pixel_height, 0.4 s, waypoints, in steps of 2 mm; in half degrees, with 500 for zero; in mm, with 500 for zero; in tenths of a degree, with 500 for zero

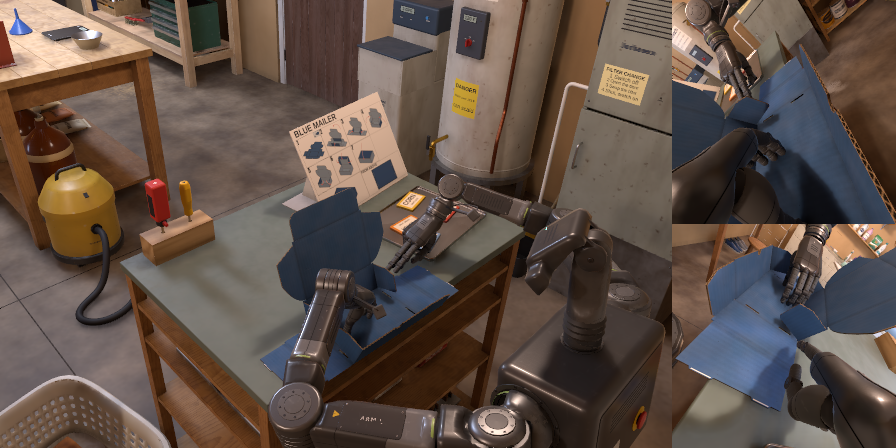R 242 999 1315, -1 100 -1, -81 -2 -58, 50, tips 27 83 87, 27 144 97, 5 153 103, -9 33 67, -20 34 63. L 66 998 1068, -8 99 7, -56 1 -83, 85, tips 14 4 124, 21 -96 125, 4 -96 125, -13 -96 122, -28 -97 106. Base. Camera 1874, 1 55 83, 100 -2 0

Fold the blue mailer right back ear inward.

R396261429492500511501t500499499i501499500m500503496r500500500l501500500 L355329430498500500498t501498500i500500500m500500500r500500500l500499501 B500500500
